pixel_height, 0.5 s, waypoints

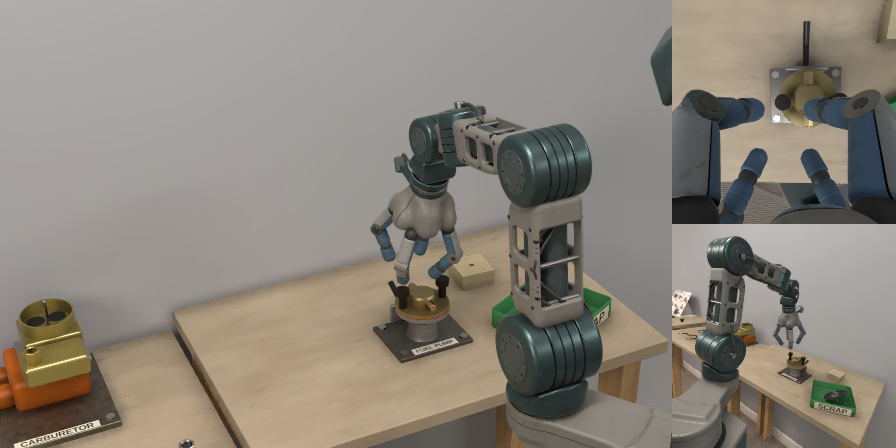R 92 962 1614, -15 97 21, 90 22 -37, 60, tips 0 -39 157, 39 0 157, 0 40 157, -39 0 158. Base. Camera 1142, -2 48 88, 100 4 0

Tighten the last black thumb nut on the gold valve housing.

R425241234540470512501t500500500i500500500m500500500r500500500 B500500500
